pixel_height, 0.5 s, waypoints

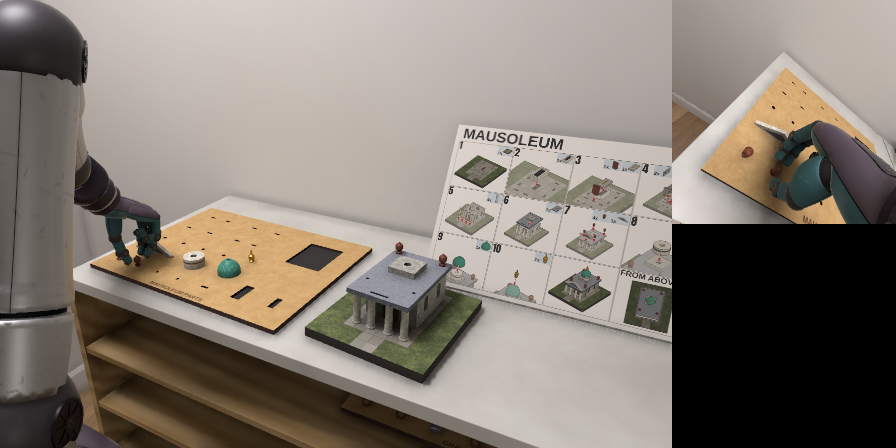R -379 449 898, 0 100 0, 50 0 86, 23, tips 15 28 124, 24 66 125, 7 66 125, -10 40 66, -21 39 60. Base. Camera 486, 0 40 92, 100 0 0

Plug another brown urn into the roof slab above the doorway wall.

R136256030500500500501t500500500i500500500m500500500r500500500l500500500 B500500500
